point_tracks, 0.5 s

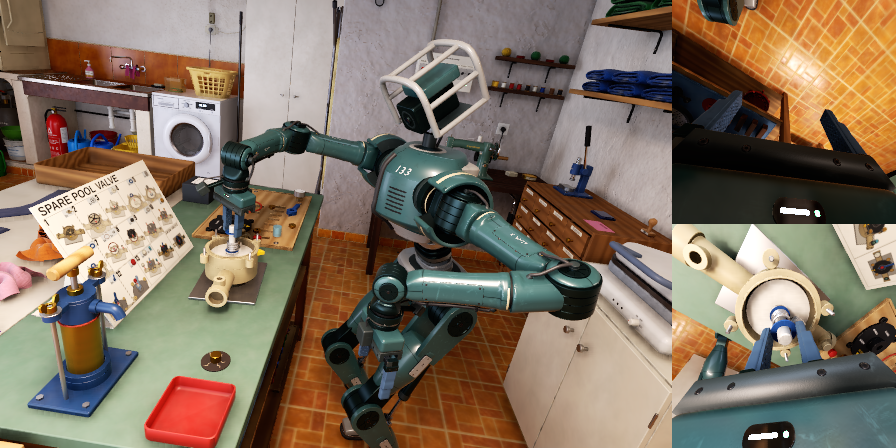R -275 14 1077, -18 85 49, -76 -43 48, 33. L 77 300 832, -12 92 38, 27 40 -87, 110. Base. Camera 1437, 12 -92 -38
0: (234.0, 187.7, 1.018)
1: (237.9, 232.6, 1.064)
2: (225.3, 223.9, 1.090)
10: (382.1, 321.1, 0.786)
11: (384.5, 393.6, 0.775)
12: (361.9, 348.0, 0.889)
base: (0.000, 0.000, 0.000)

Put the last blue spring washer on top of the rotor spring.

0: (233.8, 197.3, 1.028)
1: (237.3, 241.2, 1.075)
2: (225.4, 232.8, 1.099)
10: (382.2, 320.9, 0.786)
11: (384.5, 393.5, 0.775)
12: (362.0, 347.8, 0.889)
